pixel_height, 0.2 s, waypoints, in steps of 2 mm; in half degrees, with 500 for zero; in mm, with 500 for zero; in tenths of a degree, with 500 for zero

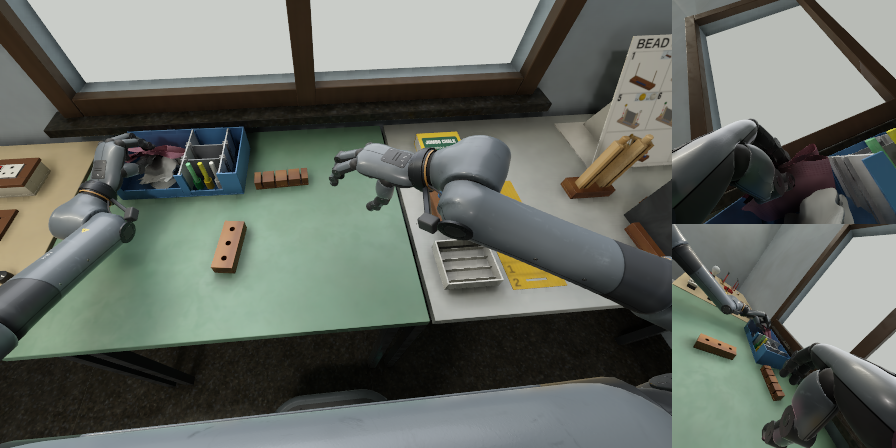R 36 433 371, -32 92 22, -77 -39 51, 64, tips 17 7 123, 27 87 124, 6 87 125, -13 40 66. L -446 500 550, 26 51 82, 9 84 -54, 0, tips 17 -38 123, 24 -55 124, 6 -55 124, -13 -41 60. Base. Camera 1364, 0 83 56, 100 0 0

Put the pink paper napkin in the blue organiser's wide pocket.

R354190466t500499500i500501500m500501500r500500500 L149156427501500500501t500496499i500503499m500501499r500500500 B500500500
